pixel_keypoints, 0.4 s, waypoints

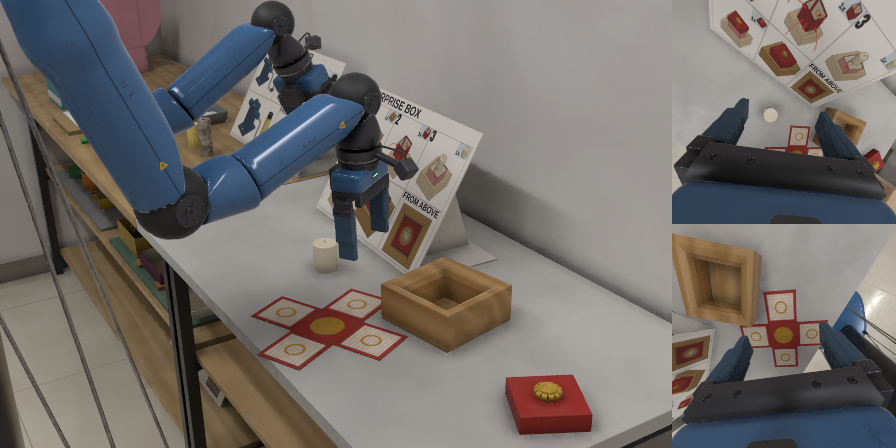R 44 21 1373, 7 90 42, -49 40 -77, 94. L -21 -180 1648, 39 75 53, 77 5 -64, 94. Base. Camera 763, -4 -92 -40

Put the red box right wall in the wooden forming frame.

R516408524539496519499535523 L461274500511354500465356500 B500500500
